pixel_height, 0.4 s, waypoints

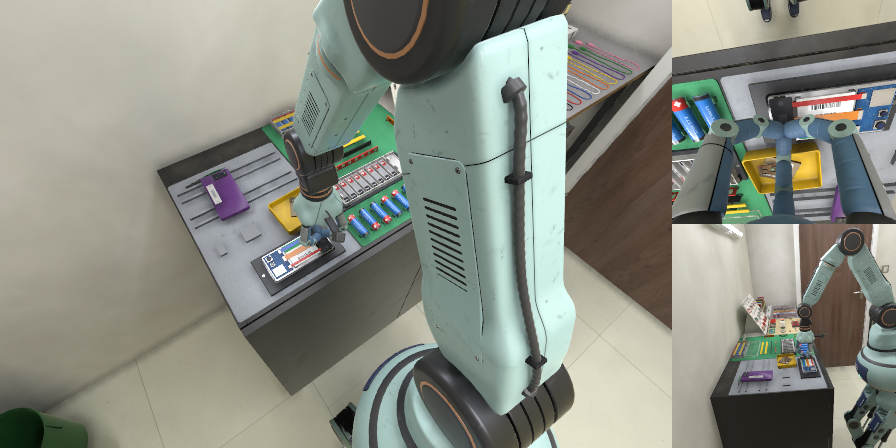R -35 604 391, 0 100 -1, -100 0 6, 0, tips 0 -8 133, 7 4 134, -6 3 134. Camera 643, 0 82 57, 100 0 0

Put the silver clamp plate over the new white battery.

R299225039500498500516t500489501i509506499m490506499
